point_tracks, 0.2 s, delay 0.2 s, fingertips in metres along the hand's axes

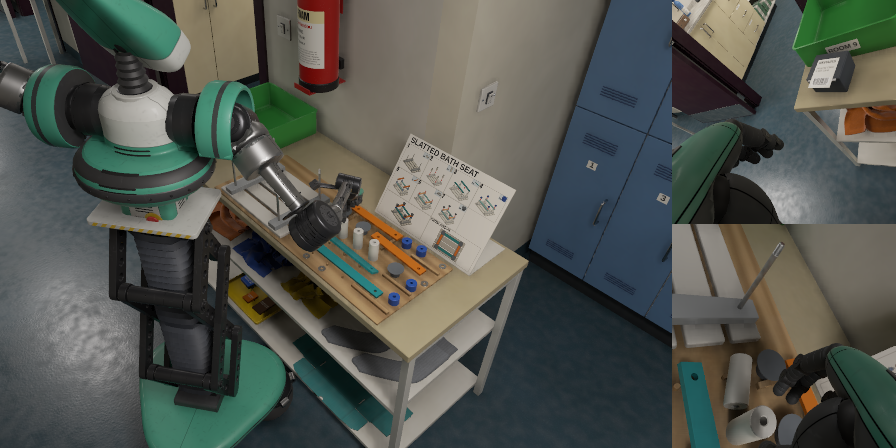R 28 -35 1761, -2 76 65, 10 -64 76, 42, tips 15 18 125, 24 75 125, 6 75 125, -10 40 66, -21 39 60. L -768 -309 1719, -1 77 64, -17 63 -76, 96, tips 15 12 123, 21 -106 124, 4 -106 125, -13 -107 122, -28 -104 102. Base. Camera 1220, 2 -76 -65
0: (344.6, 182.1, 1.684)
1: (342.7, 218.3, 1.738)
2: (344.4, 206.3, 1.785)
3 thumb: (0.015, 0.018, 0.125)
4 index: (0.024, 0.075, 0.125)
5 middle: (0.006, 0.075, 0.125)
6 ring: (-0.010, 0.040, 0.066)
7 little: (-0.021, 0.039, 0.060)
10: (81.3, 90.3, 1.642)
11: (82.6, 134.7, 1.675)
12: (101.3, 116.5, 1.763)
13 thumb: (0.015, 0.012, 0.123)
14 index: (0.021, -0.106, 0.124)
15 middle: (0.004, -0.106, 0.125)
16 ring: (-0.013, -0.107, 0.122)
17 little: (-0.028, -0.104, 0.102)
base: (0.000, 0.000, 0.000)

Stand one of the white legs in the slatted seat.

0: (342.8, 189.0, 1.703)
1: (341.3, 224.6, 1.757)
2: (343.0, 212.5, 1.804)
3 thumb: (0.015, 0.018, 0.124)
10: (81.3, 90.4, 1.641)
11: (82.6, 134.7, 1.675)
12: (101.3, 116.5, 1.762)
